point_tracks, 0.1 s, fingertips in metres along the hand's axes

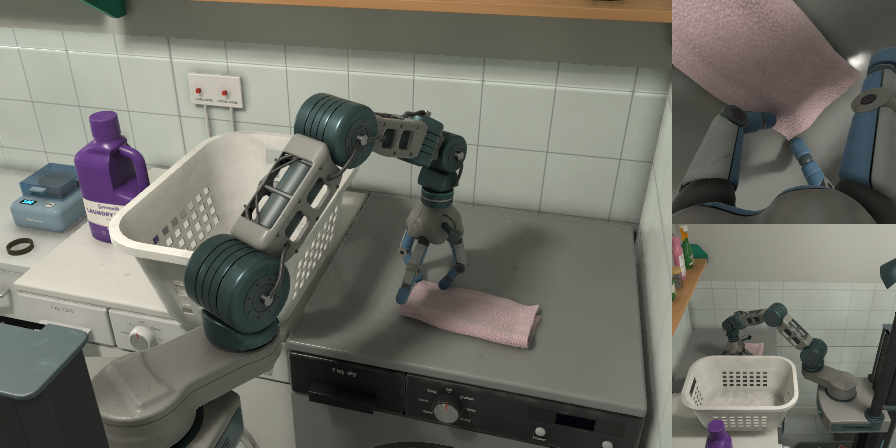R 184 104 1368, -1 91 42, -84 -23 48, 34, tips 0 -27 157, 124 0 138, 0 26 158, -124 0 138. Camera 811, -3 -86 -51
0: (434.1, 220.5, 1.318)
1: (442.5, 280.5, 1.355)
2: (417.0, 272.9, 1.381)
3 thumb: (0.000, -0.027, 0.157)
4 index: (0.124, 0.000, 0.138)
5 middle: (0.000, 0.026, 0.158)
6 ring: (-0.124, 0.000, 0.138)

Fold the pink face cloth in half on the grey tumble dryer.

0: (435.4, 221.4, 1.317)
1: (441.2, 280.7, 1.357)
2: (420.5, 274.5, 1.378)
3 thumb: (0.000, -0.022, 0.157)
4 index: (0.124, 0.000, 0.139)
5 middle: (0.000, 0.020, 0.158)
6 ring: (-0.123, 0.000, 0.138)
